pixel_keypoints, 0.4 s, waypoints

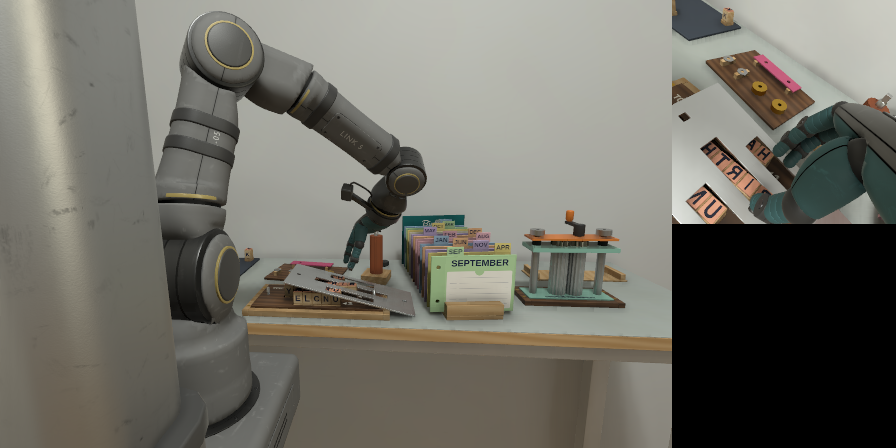R 28 73 711, -35 93 9, -5 -11 99, 36, tips 13 15 104, 18 64 106, 3 64 105. Base. Camera 292, -2 -98 -18

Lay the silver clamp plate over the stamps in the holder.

R497457561499543530488545505t500506500i500492500m500493500 B500500500
